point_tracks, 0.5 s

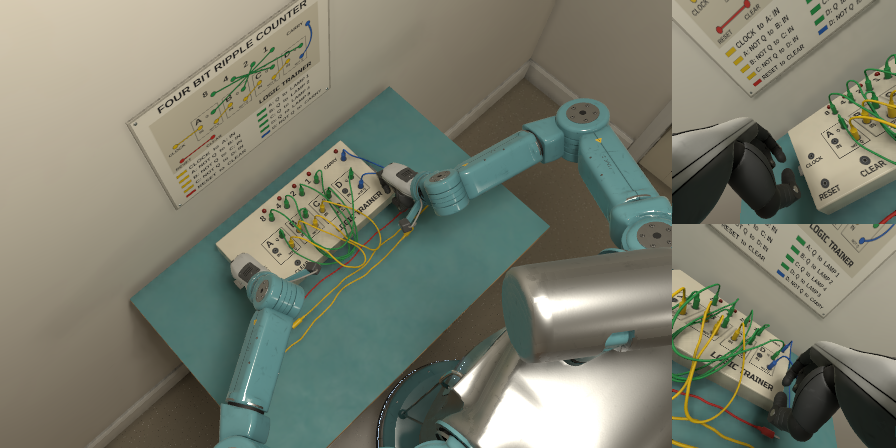R 120 -57 1394, -6 39 92, -55 -78 29, 4, tips 18 34 106, 18 61 108, 6 43 74. L -160 112 1320, 4 30 95, 77 60 -23, 5, tips 18 -33 107, 18 -61 108, 6 -44 74. Base. Camera 1387, 0 -38 -93
0: (399.5, 170.7, 1.284)
1: (394.0, 200.7, 1.391)
2: (387.7, 192.2, 1.398)
3: (0.018, 0.034, 0.106)
4: (0.018, 0.061, 0.108)
5: (0.006, 0.043, 0.074)
10: (246.0, 263.7, 1.205)
11: (260.8, 282.0, 1.317)
12: (251.8, 274.5, 1.322)
13: (0.018, -0.033, 0.107)
14: (0.018, -0.061, 0.108)
15: (0.006, -0.044, 0.074)
base: (0.000, 0.000, 0.000)

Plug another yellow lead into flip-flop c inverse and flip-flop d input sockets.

0: (412.7, 198.0, 1.290)
1: (410.3, 224.7, 1.398)
2: (402.3, 217.4, 1.404)
3: (0.018, 0.033, 0.106)
10: (244.4, 327.7, 1.179)
11: (257.4, 344.9, 1.288)
12: (248.9, 336.0, 1.294)
13: (0.018, -0.033, 0.106)
14: (0.018, -0.061, 0.107)
